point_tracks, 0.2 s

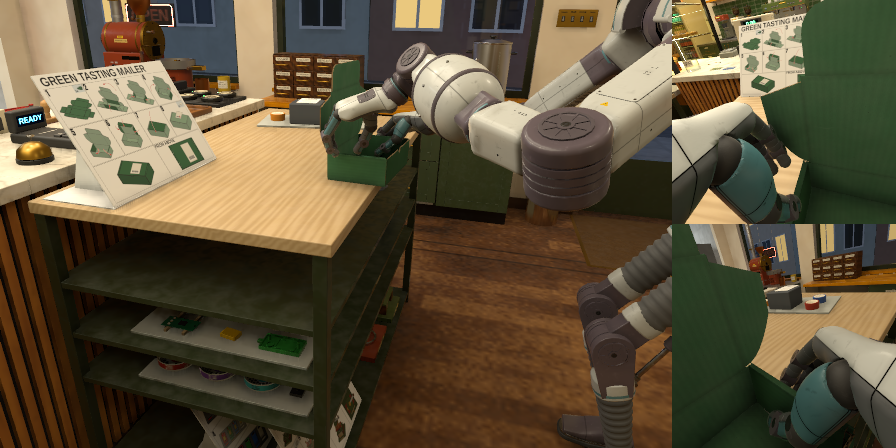R 123 -215 1416, -69 67 26, -14 -48 87, 24, tips 25 38 152, 30 80 152, 6 84 153. L 25 -186 1182, -18 71 68, 97 1 25, 37, tips 22 -29 153, 30 -87 155, 6 -87 155. Base. Camera 1240, 1 -92 -39
0: (408.3, 117.7, 1.385)
1: (379.4, 150.8, 1.397)
2: (376.1, 145.5, 1.435)
3: (0.025, 0.038, 0.152)
4: (0.030, 0.080, 0.152)
5: (0.006, 0.084, 0.153)
10: (356.1, 101.4, 1.101)
11: (357.0, 146.0, 1.189)
12: (333.9, 144.8, 1.175)
13: (0.022, -0.029, 0.153)
14: (0.030, -0.087, 0.155)
15: (0.006, -0.087, 0.155)
base: (0.000, 0.000, 0.000)

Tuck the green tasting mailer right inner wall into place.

0: (407.2, 118.1, 1.388)
1: (378.0, 150.4, 1.406)
2: (375.8, 146.9, 1.432)
3: (0.023, 0.049, 0.150)
4: (0.030, 0.076, 0.152)
5: (0.006, 0.080, 0.153)
10: (355.8, 107.2, 1.108)
11: (357.2, 151.6, 1.196)
12: (332.2, 150.0, 1.180)
13: (0.015, -0.024, 0.153)
